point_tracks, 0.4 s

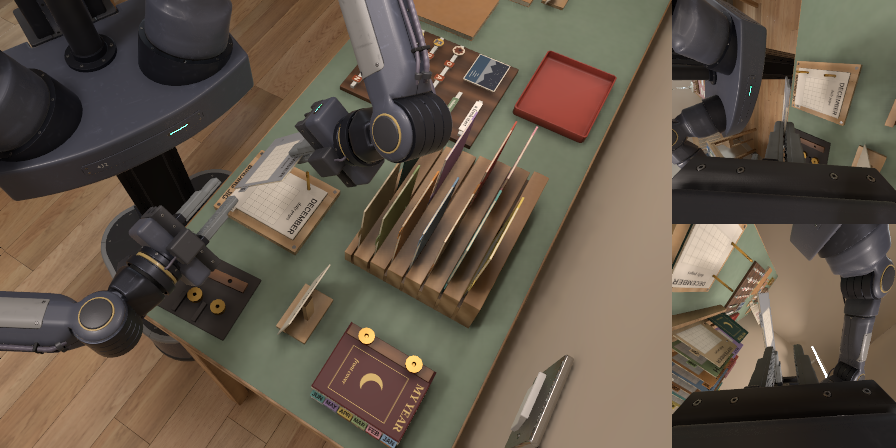R -163 -40 761, 53 -74 41, -61 -67 -42, 25. L -50 -101 769, -59 2 81, 61 67 43, 2. Base. Camera 1654, -1 -49 -87
0: (162.6, 259.6, 0.712)
1: (230.1, 205.3, 0.771)
2: (207.9, 183.1, 0.752)
10: (351.8, 139.9, 0.672)
11: (304.9, 157.6, 0.773)
12: (295.0, 146.5, 0.764)
base: (0.000, 0.000, 0.000)

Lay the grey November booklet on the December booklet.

0: (162.6, 259.6, 0.713)
1: (230.1, 205.4, 0.772)
2: (207.9, 183.2, 0.753)
10: (352.8, 139.7, 0.671)
11: (305.4, 157.1, 0.773)
12: (296.5, 146.9, 0.764)
